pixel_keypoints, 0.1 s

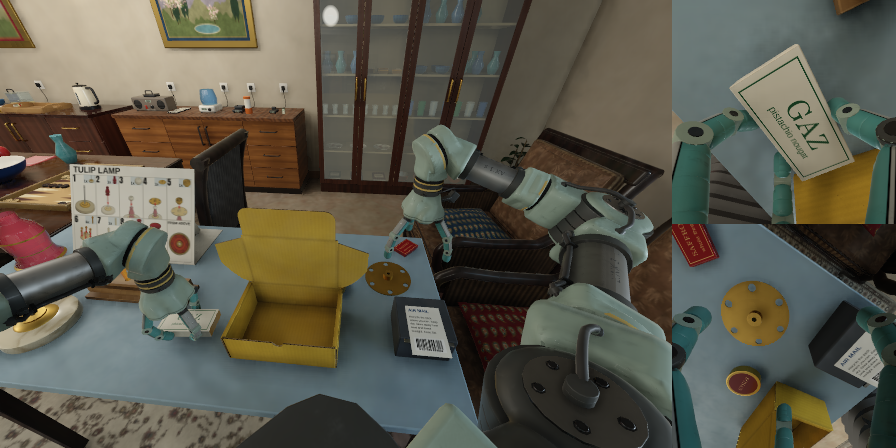R 196 51 621, 0 82 57, -9 57 -82, 140, tips 0 -78 146, 68 39 146, -68 39 146. L -341 234 561, 0 82 57, 0 -57 82, 60, tips 0 51 147, 26 -17 145, -26 -17 145. Base. Head -37 34. Camera 562, 0 -82 -57

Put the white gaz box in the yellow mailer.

R586467499t500500501i500500500m500500500 L318566425349608427334647443t500481498i499513498m501512498 B500500500
